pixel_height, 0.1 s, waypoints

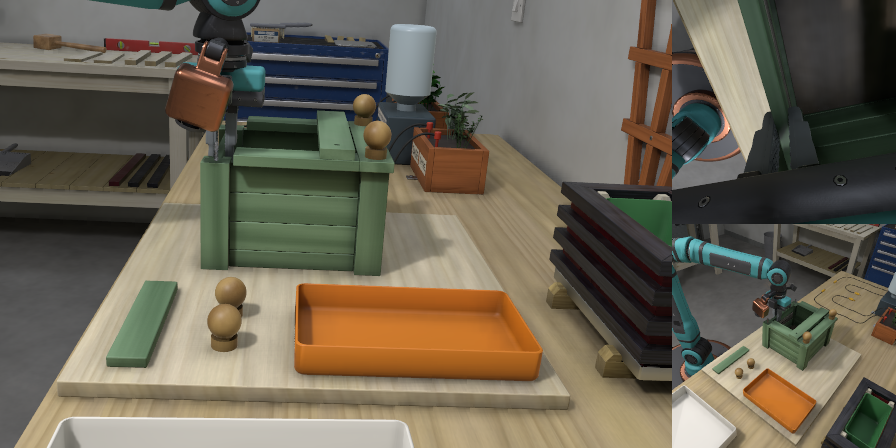R -143 242 956, 0 100 0, 100 0 4, 11. Camera 396, 2 33 94, 100 -6 0

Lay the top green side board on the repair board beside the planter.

R218117205500499500489
